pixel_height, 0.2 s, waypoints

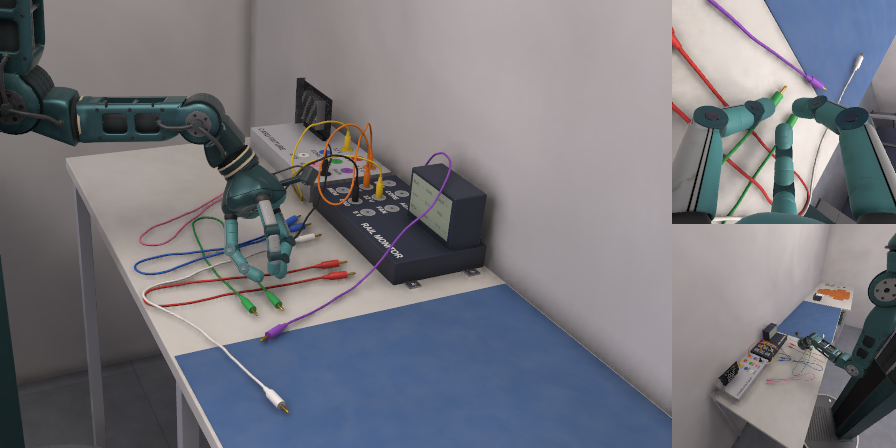R -57 632 1096, 29 70 -66, -66 -36 -66, 20, tips 0 -19 152, 16 9 153, -16 9 152. Base. Camera 677, 3 45 89, 100 -6 0

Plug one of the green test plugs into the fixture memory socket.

R271279034500500500501t500500500i500501500m500501500 B500500500
